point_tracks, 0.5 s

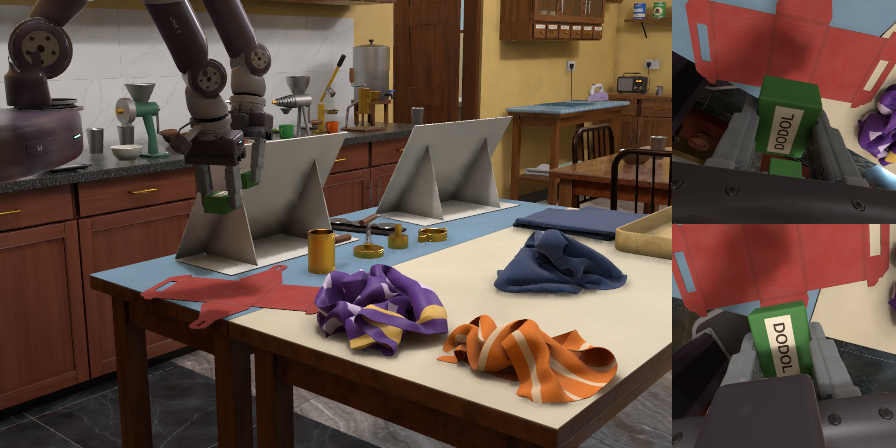R -202 -43 1395, 7 91 41, 96 6 -29, 43. L -181 -94 1532, -7 100 0, 96 6 -29, 43. Base. Camera 1256, -1 -98 -21
0: (211.5, 133.6, 1.345)
1: (204.3, 197.6, 1.404)
2: (237.0, 199.3, 1.386)
10: (246.0, 113.0, 1.532)
11: (257.0, 175.3, 1.523)
12: (227.0, 173.9, 1.541)
base: (0.000, 0.000, 0.000)

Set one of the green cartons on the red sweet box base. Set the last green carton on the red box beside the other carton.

0: (213.1, 199.4, 1.376)
1: (208.1, 259.4, 1.434)
2: (236.6, 261.5, 1.418)
10: (251.4, 179.0, 1.544)
11: (261.3, 241.1, 1.535)
12: (234.6, 239.4, 1.551)
